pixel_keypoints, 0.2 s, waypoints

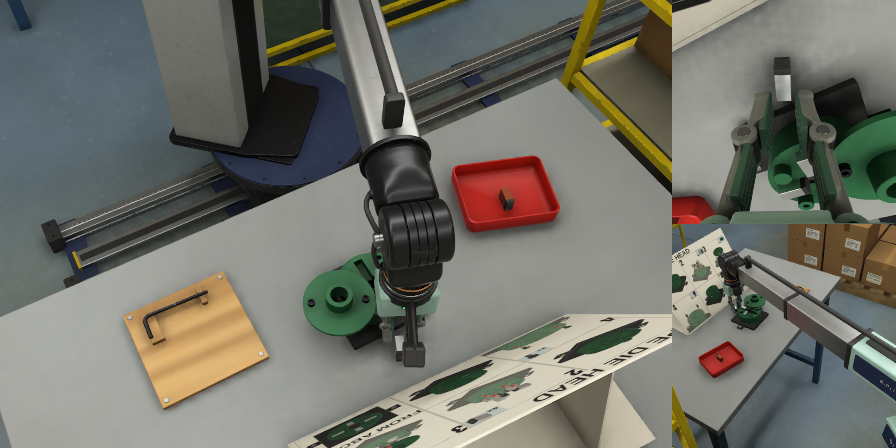R 84 138 1008, -1 56 83, -100 5 -4, 18. Base. Camera 944, 1 -56 -83

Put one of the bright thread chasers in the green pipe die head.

R569589504576655503548657503 B500500500
